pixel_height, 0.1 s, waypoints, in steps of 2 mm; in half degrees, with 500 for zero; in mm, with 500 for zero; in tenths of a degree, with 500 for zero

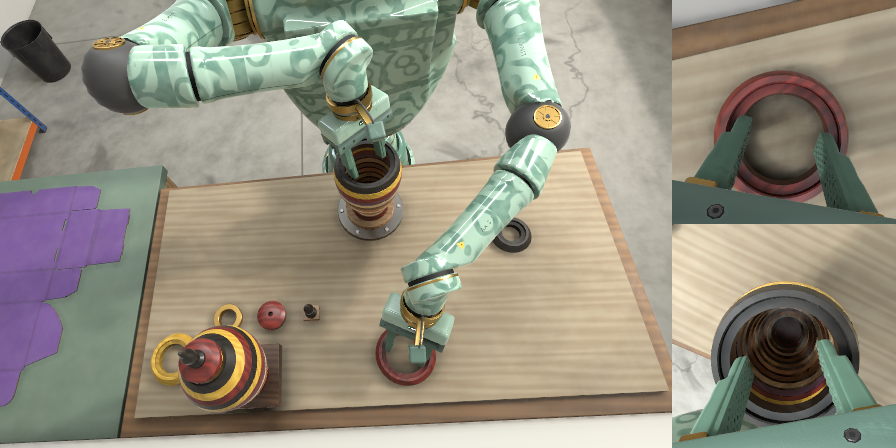R -12 609 414, 13 98 -16, -78 0 -62, 54. L 44 785 109, -16 91 -38, -91 2 42, 53. Base. Camera 1679, -10 90 43, 99 11 0

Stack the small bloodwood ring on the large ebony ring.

R365159535500501500488 L406350447500499499502 B500500500
